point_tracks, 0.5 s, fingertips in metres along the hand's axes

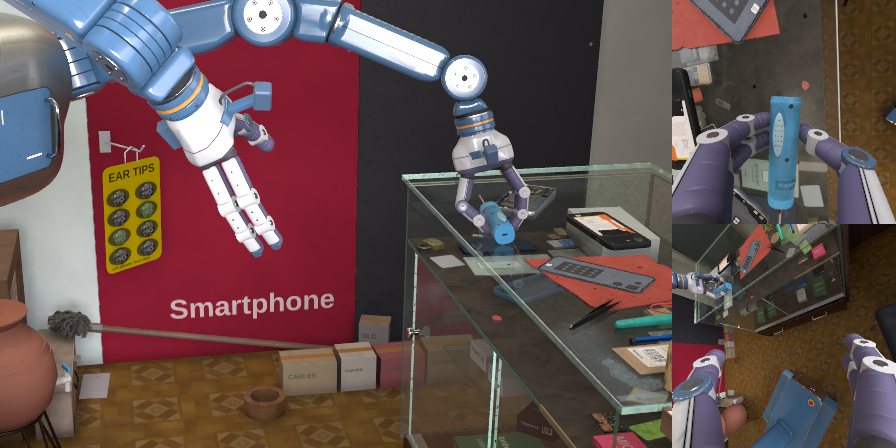R -80 -38 1165, 48 58 66, 3 74 -67, 126, tips 0 -75 145, 12 74 147, -12 74 147. L 256 -1 1681, 25 96 13, -97 25 2, 24, tips 0 22 145, 12 -20 146, -12 -20 146. Camera 560, 1 -95 -32
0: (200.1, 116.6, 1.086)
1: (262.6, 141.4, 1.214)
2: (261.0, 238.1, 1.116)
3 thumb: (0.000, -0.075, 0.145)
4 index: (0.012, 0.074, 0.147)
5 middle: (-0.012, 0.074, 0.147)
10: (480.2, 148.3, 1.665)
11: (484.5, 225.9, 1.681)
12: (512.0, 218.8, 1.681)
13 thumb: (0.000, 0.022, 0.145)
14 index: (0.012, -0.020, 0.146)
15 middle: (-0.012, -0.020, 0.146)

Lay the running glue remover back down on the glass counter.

0: (200.4, 116.8, 1.086)
1: (262.9, 141.6, 1.214)
2: (261.2, 238.3, 1.116)
3 thumb: (0.000, -0.076, 0.145)
4 index: (0.012, 0.073, 0.147)
5 middle: (-0.012, 0.073, 0.147)
10: (479.8, 148.7, 1.666)
11: (482.9, 226.6, 1.682)
12: (512.6, 218.9, 1.681)
13 thumb: (0.000, 0.025, 0.145)
14 index: (0.012, -0.022, 0.146)
15 middle: (-0.012, -0.022, 0.146)
